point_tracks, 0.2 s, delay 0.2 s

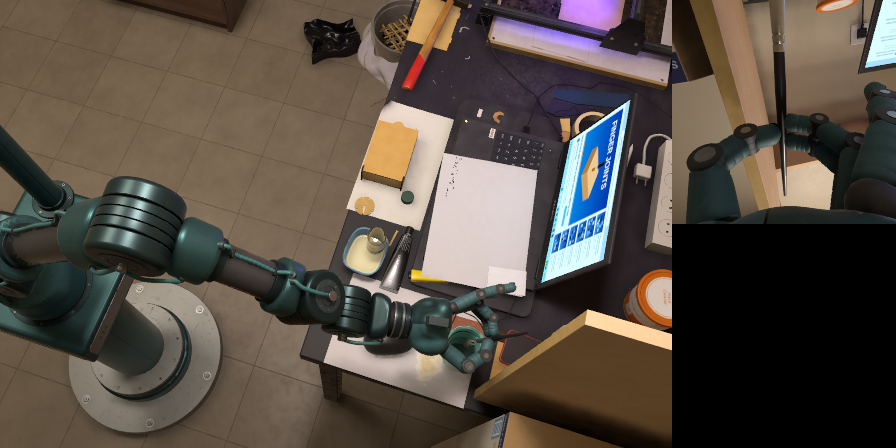R 258 185 1038, 98 19 10, 16 -95 26, 3, tips 0 -13 128, 35 80 145, 12 8 131, -12 8 131, -35 80 145. Camera 1296, 0 -38 -92
0: (422.3, 323.9, 1.027)
1: (492.5, 343.7, 1.035)
2: (493.9, 329.6, 1.041)
3: (0.000, -0.013, 0.128)
4: (0.035, 0.080, 0.145)
5: (0.012, 0.008, 0.131)
6: (-0.012, 0.008, 0.131)
7: (-0.035, 0.080, 0.145)

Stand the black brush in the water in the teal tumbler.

0: (416.3, 331.9, 1.080)
1: (483.2, 349.9, 1.090)
2: (484.3, 338.1, 1.095)
3: (0.000, -0.008, 0.125)
4: (0.035, 0.079, 0.145)
5: (0.012, 0.004, 0.129)
6: (-0.012, 0.003, 0.129)
7: (-0.035, 0.079, 0.145)
